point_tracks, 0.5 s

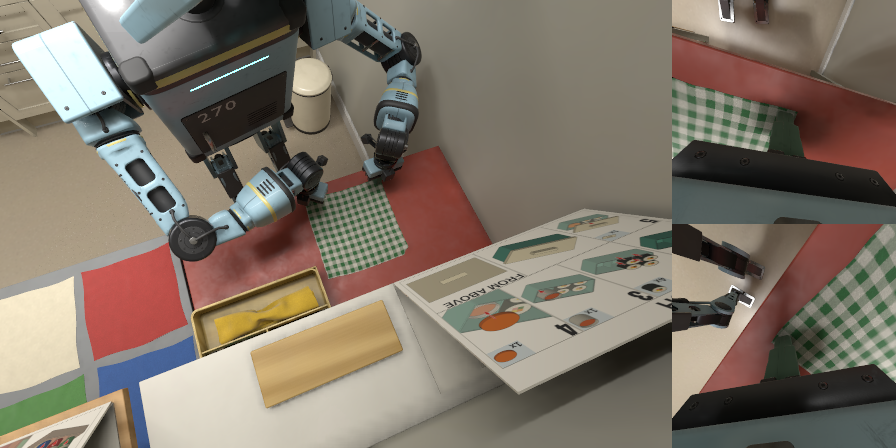R -86 -69 1027, -4 32 95, 96 29 -6, 0. L 134 -140 1061, -5 35 93, 91 -37 19, 0. Base. Camera 964, 4 -33 -94
0: (305.8, 184.4, 0.914)
1: (304.5, 200.0, 1.028)
2: (310.6, 201.9, 1.027)
10: (383.3, 160.0, 0.949)
11: (379.2, 178.7, 1.063)
12: (373.7, 180.8, 1.059)
base: (0.000, 0.000, 0.000)

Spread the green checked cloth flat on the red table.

0: (306.0, 183.9, 0.898)
1: (302.5, 198.8, 1.013)
2: (313.0, 202.7, 1.011)
10: (384.4, 159.3, 0.935)
11: (382.3, 177.6, 1.050)
12: (372.1, 180.5, 1.045)
